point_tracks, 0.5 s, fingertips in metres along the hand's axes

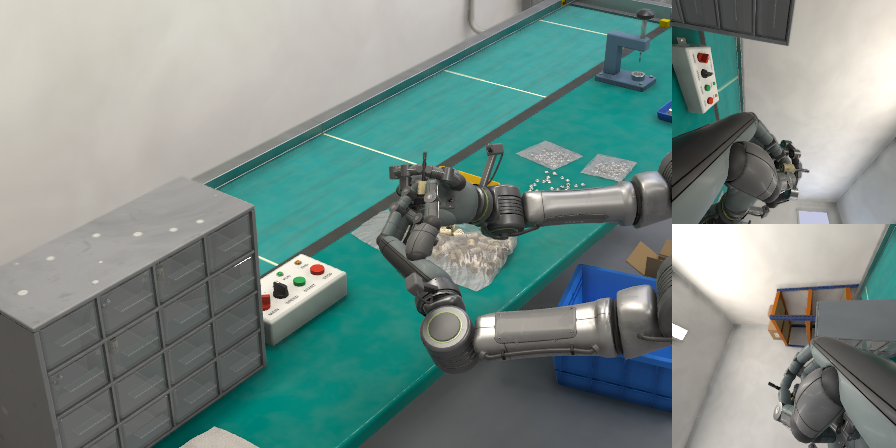R 129 -78 1551, -15 -16 -97, -99 -3 16, 0, tips 21 48 128, 23 64 130, 8 54 75, -12 51 67, -27 50 60. L 130 -51 1559, 30 -91 28, 73 4 -68, 0, tips 17 -43 148, 19 -67 149, 8 -54 75, -12 -52 67, -26 -50 60. Camera 1050, -3 -87 -50
0: (427.9, 186.4, 1.668)
1: (429.4, 170.5, 1.550)
2: (415.9, 170.1, 1.553)
3 thumb: (0.021, 0.048, 0.128)
4 index: (0.023, 0.064, 0.130)
5 middle: (0.008, 0.054, 0.075)
6 ring: (-0.012, 0.051, 0.067)
7 little: (-0.027, 0.050, 0.060)
10: (399.1, 263.0, 1.525)
11: (427.7, 188.6, 1.552)
12: (417.1, 188.4, 1.566)
13 thumb: (0.017, -0.043, 0.148)
14 index: (0.019, -0.067, 0.149)
15 middle: (0.008, -0.054, 0.075)
16 ring: (-0.012, -0.052, 0.067)
17 little: (-0.026, -0.050, 0.060)

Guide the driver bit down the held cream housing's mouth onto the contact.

0: (428.7, 173.3, 1.668)
1: (430.2, 156.2, 1.550)
2: (416.6, 156.0, 1.553)
3 thumb: (0.023, 0.065, 0.118)
4 index: (0.026, 0.045, 0.116)
7 little: (-0.026, 0.050, 0.060)
10: (399.1, 260.4, 1.526)
11: (427.9, 186.1, 1.552)
12: (417.3, 185.9, 1.566)
13 thumb: (0.022, -0.074, 0.136)
14 index: (0.025, -0.037, 0.135)
16 ring: (-0.013, -0.052, 0.066)
